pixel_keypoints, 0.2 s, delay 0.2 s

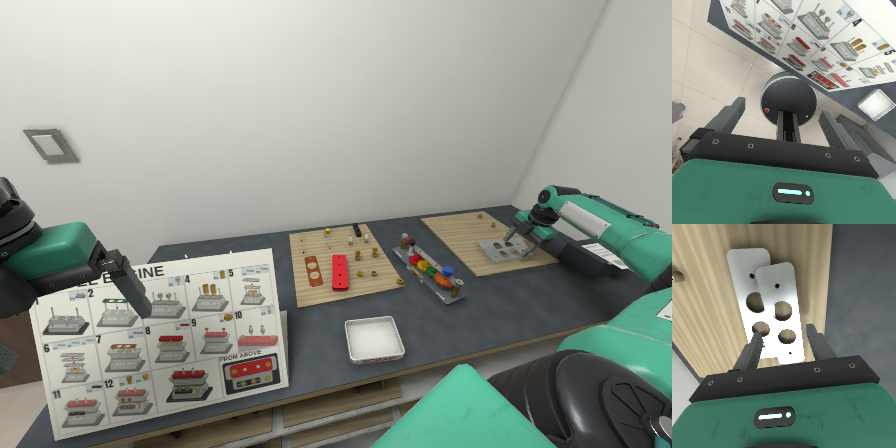R 638 77 794, -5 72 69, 26 68 -69, 64. L -296 122 257, 0 84 55, 85 -29 45, 110. Base. Head -32 33. Camera 560, 0 -84 -55

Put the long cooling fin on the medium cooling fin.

R698497508
